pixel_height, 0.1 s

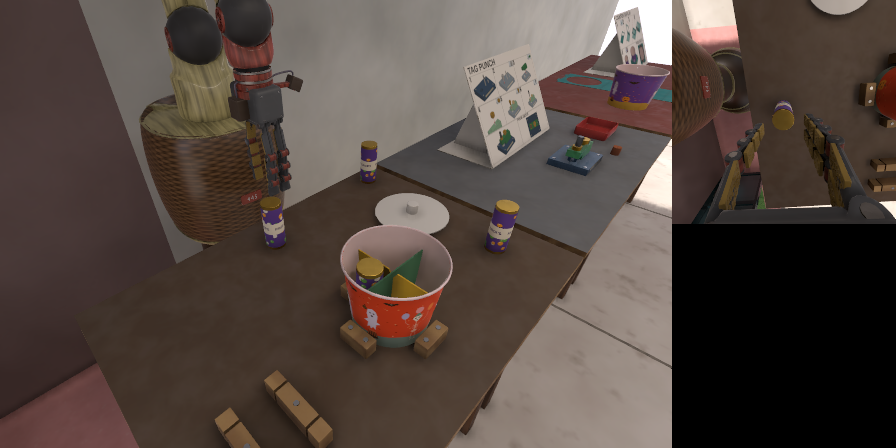R -142 355 645, 0 100 0, 67 0 -74, 63. Camera 528, -1 59 80, 100 2 0

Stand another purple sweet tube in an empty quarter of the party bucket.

R267185151
